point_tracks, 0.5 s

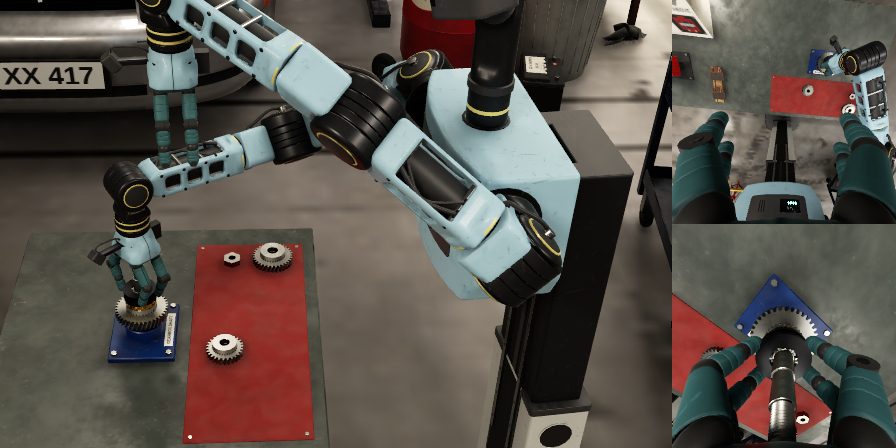R -354 115 1799, -2 81 59, -72 -42 55, 43, tips 19 -30 130, 19 30 131, -19 27 131, -19 -27 131. L -220 -128 1383, -3 81 59, -16 -59 79, 112, tips 19 66 131, 19 -66 131, -19 -66 131, -19 66 131. Base. Camera 1278, 3 -81 -59
0: (133.0, 233.4, 1.728)
1: (150.2, 294.7, 1.782)
2: (128.8, 278.6, 1.816)
3: (0.019, -0.030, 0.130)
4: (0.019, 0.030, 0.131)
5: (-0.019, 0.027, 0.131)
6: (-0.019, -0.027, 0.131)
10: (170.4, 52.5, 1.312)
11: (175.1, 107.5, 1.435)
12: (178.0, 156.2, 1.330)
13: (0.019, 0.066, 0.131)
14: (0.019, -0.066, 0.131)
15: (-0.019, -0.066, 0.131)
16: (-0.019, 0.066, 0.131)
base: (0.000, 0.000, 0.000)

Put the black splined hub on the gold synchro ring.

0: (133.8, 234.4, 1.729)
1: (152.2, 296.6, 1.781)
2: (128.3, 278.6, 1.820)
3: (0.019, -0.035, 0.130)
4: (0.019, 0.035, 0.131)
5: (-0.019, 0.032, 0.131)
6: (-0.019, -0.032, 0.131)
10: (170.6, 52.5, 1.312)
11: (175.2, 107.4, 1.435)
12: (178.1, 156.2, 1.330)
